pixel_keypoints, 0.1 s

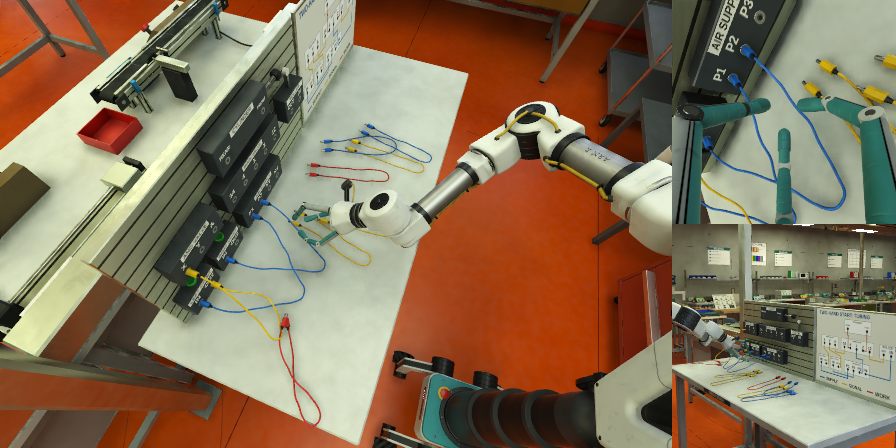R -96 -2 932, -72 8 69, 60 58 55, 35, tips 0 -24 199, 20 12 199, -20 12 199. Base. Camera 899, 2 -49 -87

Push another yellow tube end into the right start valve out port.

R498489537465490541475504533t500500500i499500500m500500500 B500500500
